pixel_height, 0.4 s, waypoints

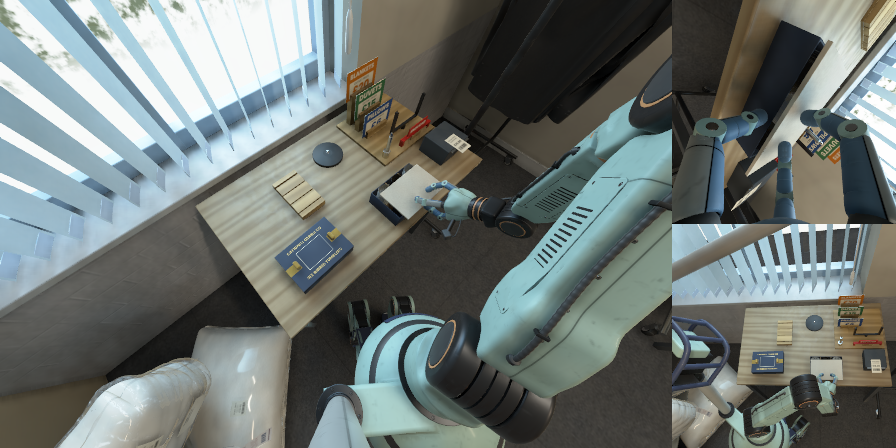R 281 606 366, -51 65 57, -42 -76 50, 43, tips 0 -30 146, 25 16 146, -25 16 146. Base. Camera 690, 0 91 42, 100 0 0

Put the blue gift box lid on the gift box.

R426199085500500500503t500499500i502499500m498500500 B500500500
